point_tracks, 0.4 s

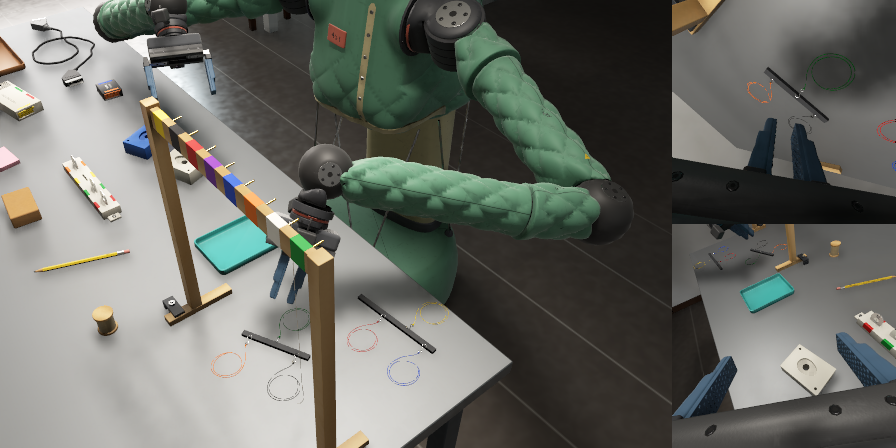R -320 -278 1375, 23 95 -21, -95 18 -25, 110. L -85 112 1062, -33 94 11, 94 32 14, 18. Camera 1658, -1 -75 -66
0: (172.5, 39.5, 1.399)
1: (213.7, 86.7, 1.391)
2: (151.2, 94.6, 1.358)
10: (306.8, 222.8, 1.048)
11: (293.5, 295.5, 1.064)
12: (271.3, 288.4, 1.059)

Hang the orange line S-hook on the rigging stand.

0: (172.5, 39.6, 1.399)
1: (213.7, 86.7, 1.391)
2: (151.2, 94.6, 1.358)
10: (280.6, 243.1, 1.058)
11: (273.1, 315.4, 1.076)
12: (251.7, 308.3, 1.081)
